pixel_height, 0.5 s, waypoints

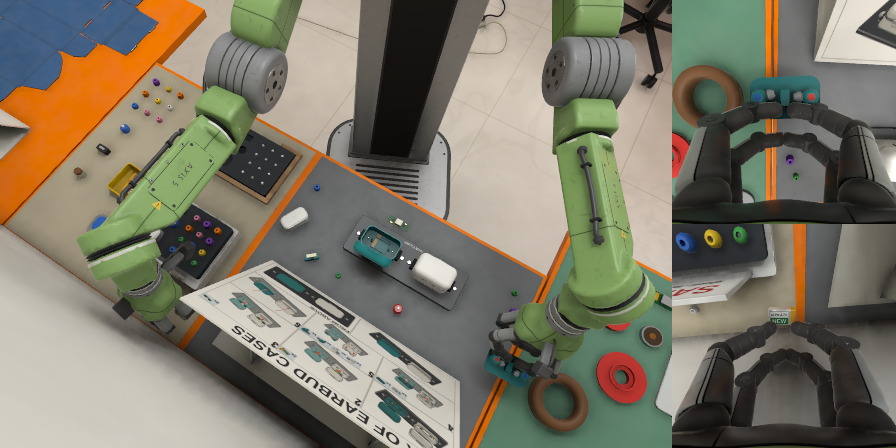R -295 763 121, -12 98 -16, 81 0 -59, 14, tips 19 -15 146, 18 15 146, -18 7 146, -18 -3 146. L 306 789 56, -17 95 -26, -85 0 53, 4, tips 19 10 131, 18 -10 131, -18 -6 130, -18 6 130. Base. Camera 853, 0 94 35, 100 0 0

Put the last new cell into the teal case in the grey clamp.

R163283146503478498486t500519491i500473486m500470482r500530480 L512353064500500500496t500497497i503506497m500504498r500496497
